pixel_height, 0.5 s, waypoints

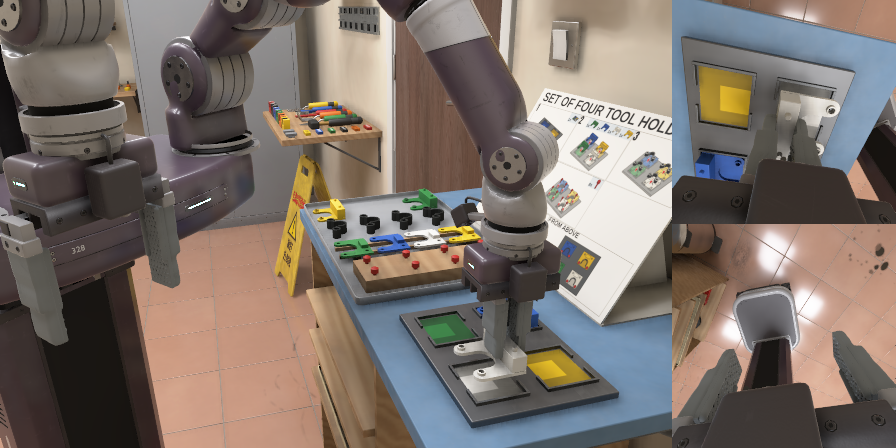R -190 215 407, 0 100 0, -59 0 -81, 94. L 183 382 573, 0 100 1, -97 0 -24, 17. Base. Camera 444, -2 37 93, 100 4 0

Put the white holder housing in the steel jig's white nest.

R111294229500500500500 L503352047499500500483
